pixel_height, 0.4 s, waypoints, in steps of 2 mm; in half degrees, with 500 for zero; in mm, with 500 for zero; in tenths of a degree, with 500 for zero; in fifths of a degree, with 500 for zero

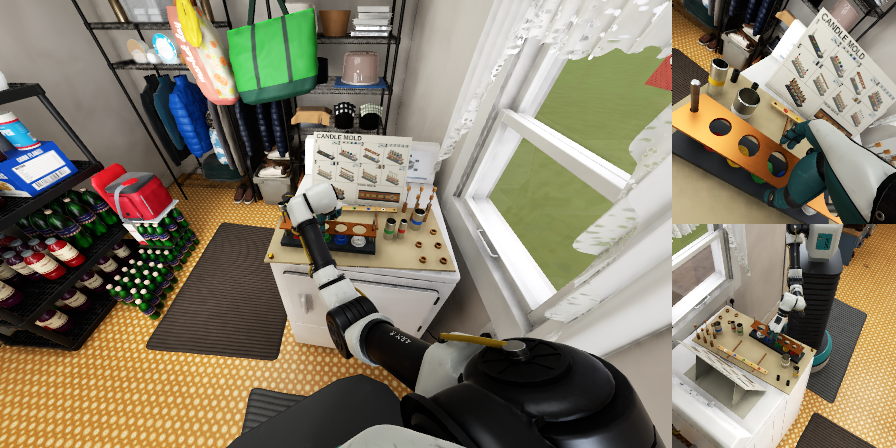R -38 539 569, -1 100 -1, 13 1 99, 70, tips 15 4 125, 24 89 126, 6 89 125, -10 40 65, -22 40 58. Base. Head -26 43. Camera 1558, 0 69 73, 100 0 0

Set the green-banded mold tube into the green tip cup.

R325218523500500500499t500501500i500500500m501500500r500500500l500500501 B500500500 E500499
